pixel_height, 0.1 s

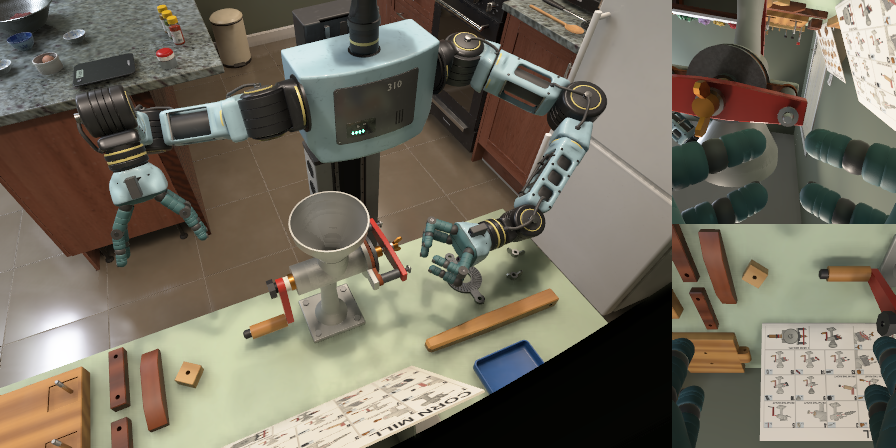R -321 540 439, 19 87 -46, 92 0 38, 112, tips 19 -66 131, 19 66 131, -19 66 131, -19 -66 131. L 129 647 465, -93 0 -36, 36 14 -92, 20, tips 19 19 109, 19 -17 108, -19 -17 108, -19 18 109. Base. Camera 832, -4 76 65, 100 5 0

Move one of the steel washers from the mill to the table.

R162241292t500500500i500500500m500500500r500500500 L411264187518500507499t500499500i500500501m500500501r500500501 B500500500
